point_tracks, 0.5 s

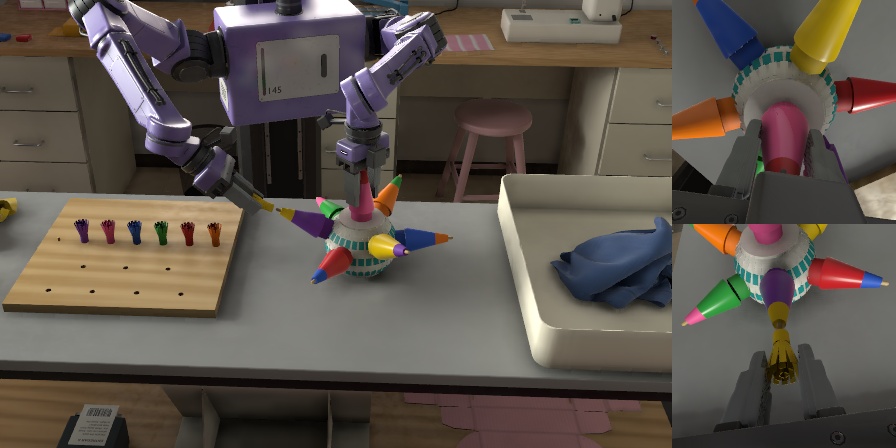R -160 -42 1556, 72 59 36, -1 53 -85, 27. L 51 -56 1543, 0 85 53, -74 36 -57, 41. Base. Camera 940, 0 -85 -53
0: (204.6, 163.3, 1.513)
1: (254.0, 195.3, 1.576)
2: (251.5, 207.6, 1.536)
10: (362.3, 137.6, 1.479)
11: (349.7, 199.2, 1.526)
12: (372.4, 188.5, 1.560)
base: (0.000, 0.000, 0.000)

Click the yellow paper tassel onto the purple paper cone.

0: (214.3, 167.8, 1.517)
1: (263.0, 199.9, 1.578)
2: (261.0, 211.5, 1.541)
10: (362.2, 139.8, 1.481)
11: (350.9, 200.6, 1.529)
12: (371.3, 190.9, 1.561)
